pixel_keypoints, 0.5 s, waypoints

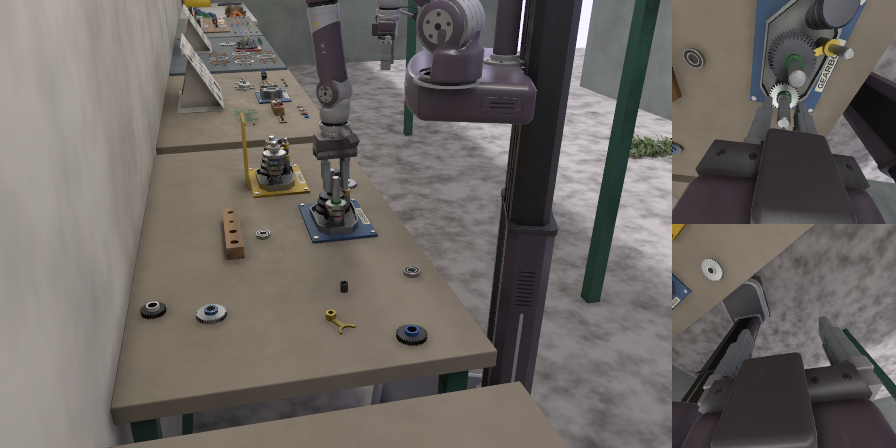R 152 -478 1804, 1 91 42, 18 -42 89, 94. L -1 -93 1441, 1 91 42, 97 -12 23, 33. Base. Camera 648, -1 -90 -43

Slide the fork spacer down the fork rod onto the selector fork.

R551195500 L499348451510423456489428451 B500500500
